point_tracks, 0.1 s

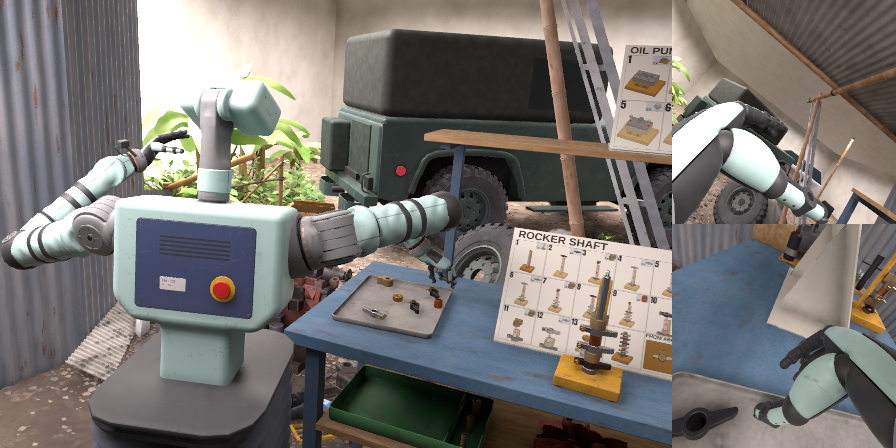R 306 167 1606, 19 82 55, 80 20 -57, 30, tips 12 10 104, 12 69 106, 6 36 62. L -420 -224 1540, 99 -11 4, 10 60 -79, 81, tips 13 10 103, 18 -89 104, 3 -89 105. Base. Camera 633, 5 -96 -26
0: (438.6, 248.0, 1.541)
1: (434.4, 279.1, 1.621)
2: (450.1, 283.6, 1.592)
3: (0.012, 0.010, 0.104)
4: (0.012, 0.069, 0.106)
5: (0.006, 0.036, 0.062)
10: (137.4, 145.9, 1.535)
11: (179.3, 150.3, 1.500)
12: (183.6, 132.6, 1.580)
13: (0.013, 0.010, 0.103)
14: (0.018, -0.089, 0.104)
15: (0.003, -0.089, 0.105)
base: (0.000, 0.000, 0.000)

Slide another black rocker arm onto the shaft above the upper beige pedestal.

0: (430.9, 247.0, 1.577)
1: (426.4, 277.5, 1.657)
2: (441.9, 281.6, 1.630)
3: (0.012, 0.010, 0.105)
5: (0.006, 0.037, 0.062)
10: (137.3, 145.9, 1.535)
11: (179.2, 150.3, 1.500)
12: (183.5, 132.6, 1.580)
